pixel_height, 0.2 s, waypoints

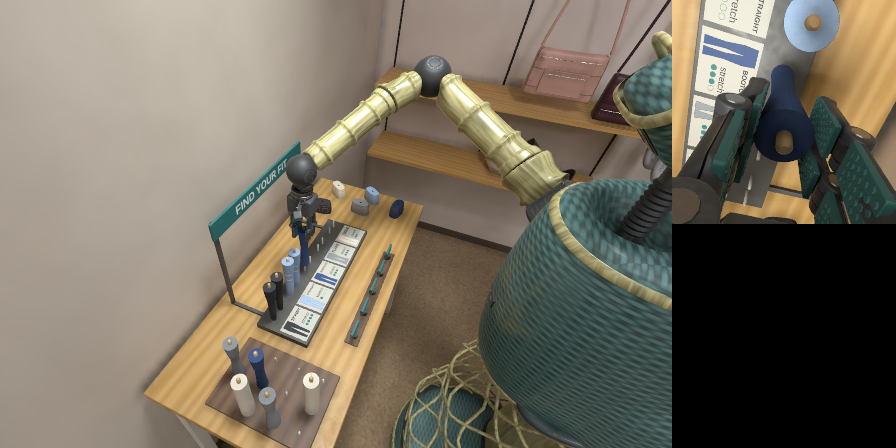R -77 756 802, 0 100 0, -92 0 39, 34. Camera 963, 2 67 74, 100 -4 0

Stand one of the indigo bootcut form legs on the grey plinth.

R303232197500500500482
